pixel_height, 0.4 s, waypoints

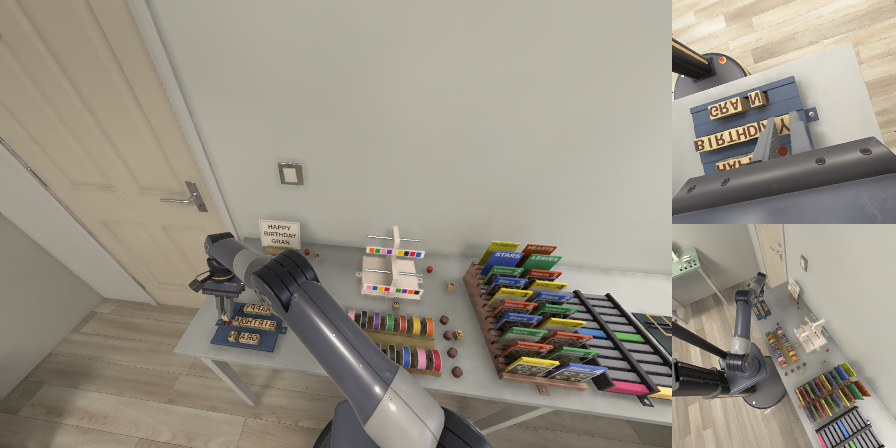R -341 664 349, -5 89 -45, -99 0 13, 17. Base. Camera 729, 0 65 76, 100 0 0

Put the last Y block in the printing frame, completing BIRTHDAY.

R227317043501500500483 B500500500
